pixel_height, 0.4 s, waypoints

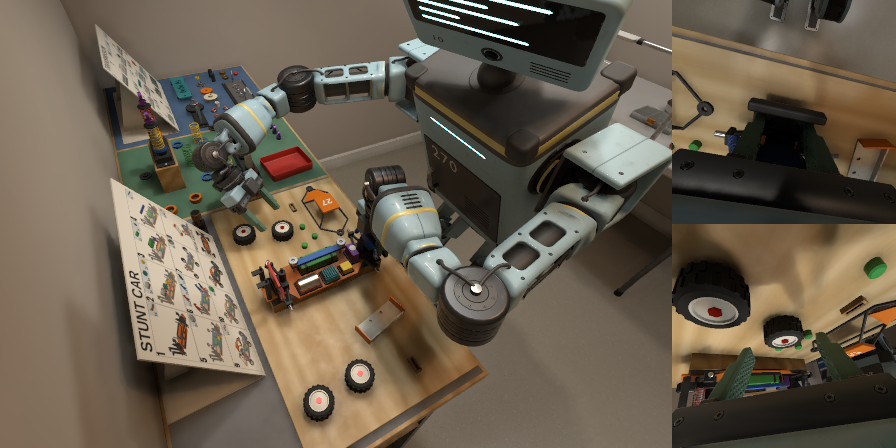R -156 674 649, 62 77 -18, 29 -1 96, 75. L 117 678 560, -2 100 0, 47 1 -88, 43. Base. Camera 742, 3 73 68, 100 -4 0

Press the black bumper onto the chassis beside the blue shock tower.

R267215068 L371244065500500500515 B500500500
